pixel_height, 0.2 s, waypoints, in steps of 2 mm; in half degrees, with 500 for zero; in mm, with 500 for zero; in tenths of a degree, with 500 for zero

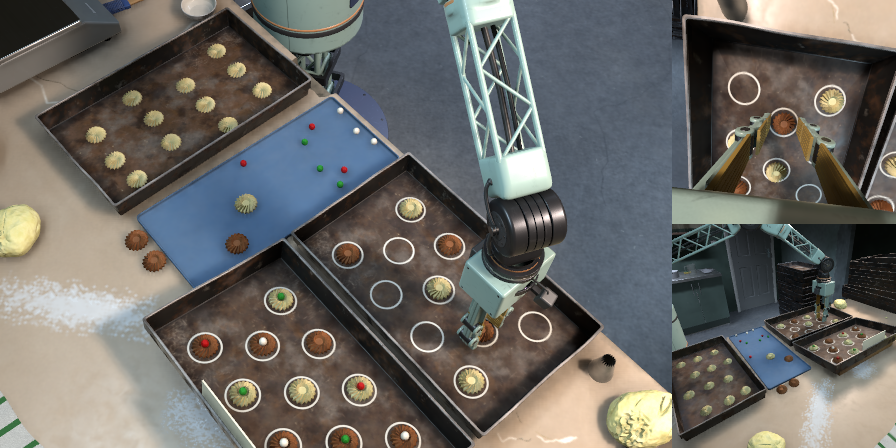R 272 1214 571, 0 100 0, -77 0 -64, 53. Base. Camera 2111, 1 84 54, 100 -1 0

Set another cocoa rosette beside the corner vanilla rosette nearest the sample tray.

R482313469500500500500 B500500501
